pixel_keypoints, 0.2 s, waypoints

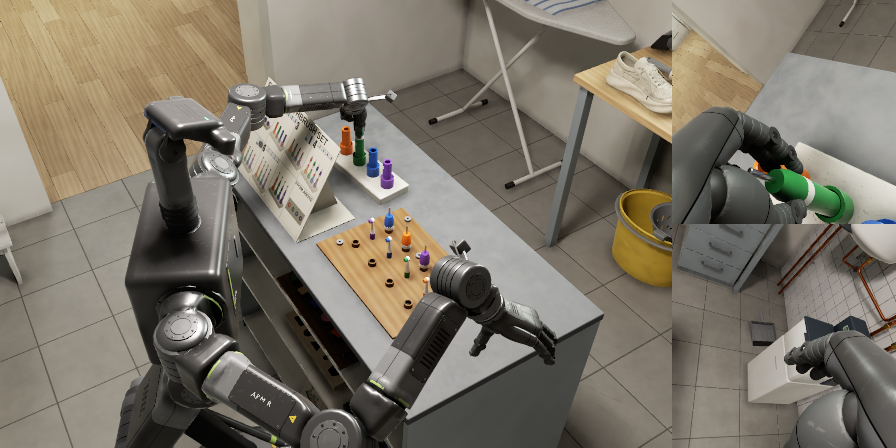R 298 215 1240, 3 74 68, 100 -5 1, 96, tips 15 -12 123, 21 106 124, 4 106 125, -13 107 122, -28 104 102. L 68 -276 2136, 4 73 68, 3 68 -73, 17, tips 15 -29 124, 26 -61 126, 7 -62 125, -10 -43 56, -22 -42 51. Base. Camera 1398, -3 -73 -68

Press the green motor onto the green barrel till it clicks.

R681616500638687500704682500 L521311502522365504522359499t505466486i494518492m498515493r500501499l500500500 B500500500
